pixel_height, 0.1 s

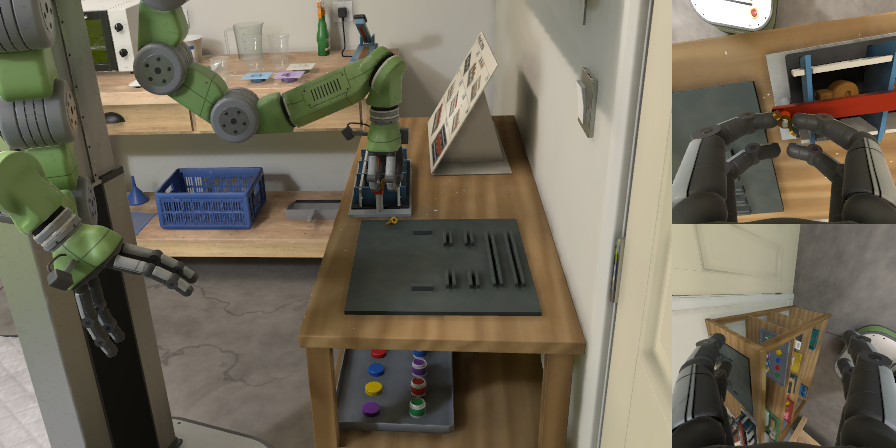R -292 511 847, 60 80 -2, -80 60 -1, 126, tips 18 -74 147, 18 74 147, -18 74 147, -18 -74 147. L 72 577 1405, 0 100 0, 27 0 96, 12, tips 19 15 131, 18 -13 132, -18 -11 131, -18 11 131. Base. Camera 640, -3 42 91, 100 6 0

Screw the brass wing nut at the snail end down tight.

R148311129i500500500 L386188062500506500498t500499500i500499498m500505500r500494500 B500500500
